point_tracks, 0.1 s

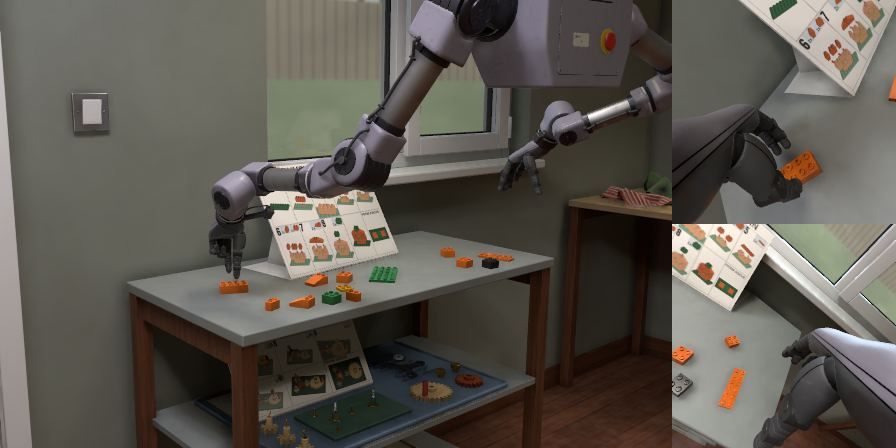R 506 -97 2056, 0 98 18, -65 -14 75, 96, tips 15 -12 123, 26 105 124, 5 106 125, -16 106 122, -40 102 103. L -235 106 1743, -1 98 18, 26 18 -95, 42, tips 15 -18 124, 23 -75 126, 5 -75 125, -11 -40 66, -27 -38 60. Base. Camera 477, 0 -98 -18
0: (521.6, 143.8, 2.034)
1: (537.4, 189.9, 2.013)
2: (502.2, 185.4, 2.100)
3: (0.015, -0.012, 0.123)
4: (0.026, 0.105, 0.124)
5: (0.005, 0.106, 0.125)
6: (-0.016, 0.106, 0.122)
7: (-0.040, 0.102, 0.103)
10: (232.8, 217.8, 1.721)
11: (235.5, 271.8, 1.714)
12: (232.0, 265.6, 1.772)
13: (0.015, -0.018, 0.124)
14: (0.023, -0.075, 0.126)
15: (0.005, -0.075, 0.125)
16: (-0.011, -0.040, 0.066)
17: (-0.027, -0.038, 0.060)
base: (0.000, 0.000, 0.000)

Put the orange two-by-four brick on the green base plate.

0: (521.5, 143.8, 2.035)
1: (537.4, 189.9, 2.013)
2: (502.2, 185.4, 2.100)
10: (232.8, 218.2, 1.721)
11: (235.5, 272.3, 1.714)
12: (232.0, 266.0, 1.773)
14: (0.023, -0.076, 0.126)
17: (-0.027, -0.037, 0.060)
